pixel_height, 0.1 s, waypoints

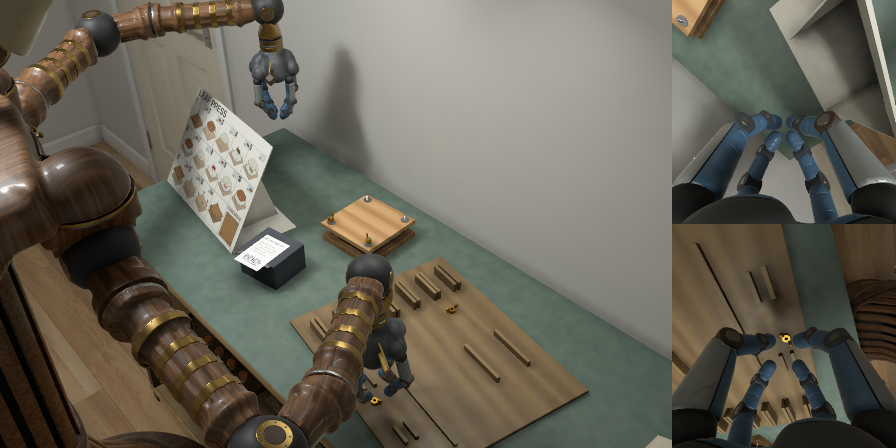R 19 1125 976, 2 100 4, -84 -1 54, 41, tips 0 -30 179, 31 0 178, 0 31 179, -31 0 178. L -203 954 1781, 0 100 0, -70 0 -71, 16, tips 0 18 179, 18 0 179, 0 -18 178, -18 0 179. Base. Camera 1193, -3 60 80, 100 5 0

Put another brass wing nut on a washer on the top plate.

R374384064496504502499t500500500i499500500m500499500r501500500 L277110239500502499499t500500500i500500500m500500500r500500500 B500499500
